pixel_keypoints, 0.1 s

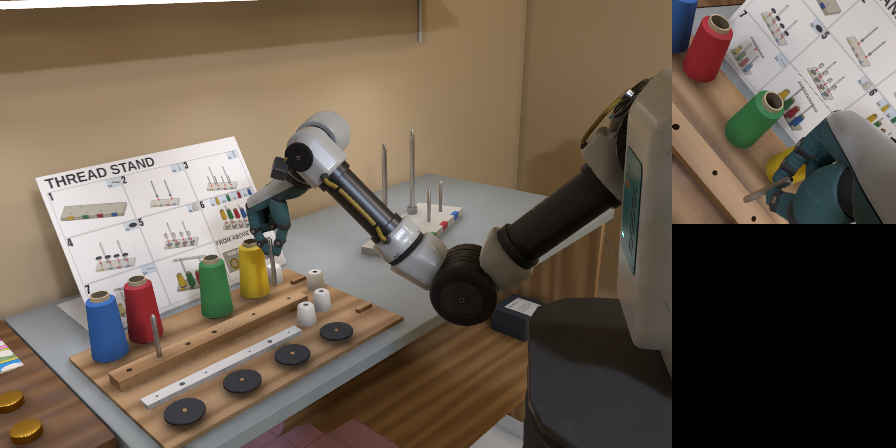R -111 41 1039, 4 94 34, -89 -12 45, 0, tips 15 38 124, 16 56 125, 7 45 63, -10 43 56, -22 42 51. Base. Camera 523, -5 -94 -34

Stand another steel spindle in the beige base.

R456420539465519536456516538t501508497i501493498m500500501r500499501l500500500 B500500500
